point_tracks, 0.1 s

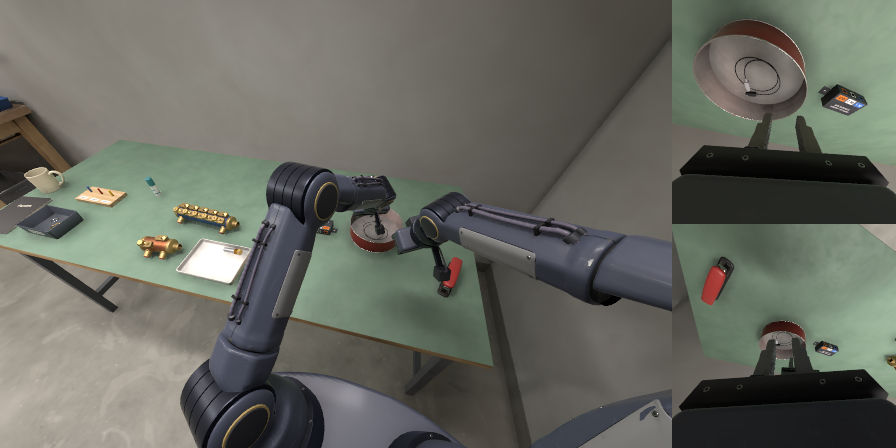R 183 58 631, -2 31 95, -97 24 -10, 22. L 101 -34 871, -6 22 97, -99 8 -8, 34. Camera 1544, 0 -69 -72
0: (423.8, 232.8, 0.517)
1: (414.6, 243.6, 0.633)
2: (399.0, 247.7, 0.629)
10: (370.8, 203.0, 0.755)
11: (356.2, 213.9, 0.869)
12: (371.3, 212.7, 0.874)

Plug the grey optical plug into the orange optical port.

0: (423.1, 233.1, 0.518)
1: (412.7, 240.5, 0.637)
2: (397.7, 246.0, 0.631)
10: (380.1, 203.4, 0.788)
11: (364.7, 213.3, 0.903)
12: (379.1, 212.0, 0.908)
